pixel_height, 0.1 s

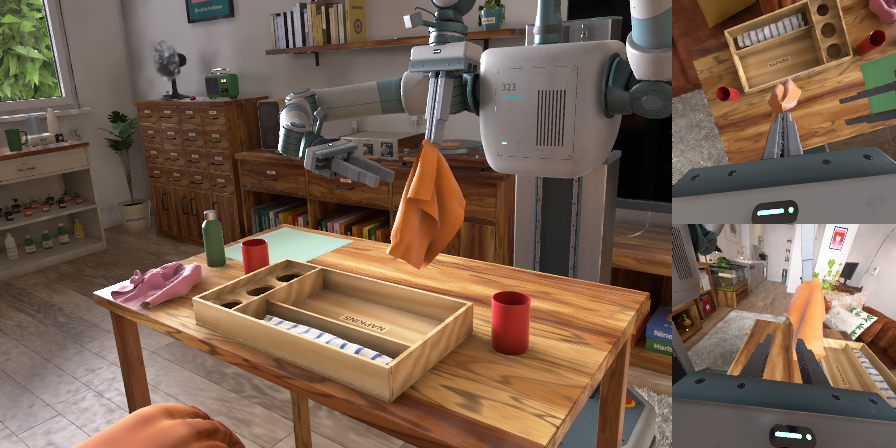R 81 248 1176, 74 27 -62, -64 0 -76, 45. L 174 150 1049, -17 97 -16, -65 1 76, 2. Base. Camera 460, -2 28 96, 100 6 0

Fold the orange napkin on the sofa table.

R382175217499500499500 L433136311499486502498 B500500500
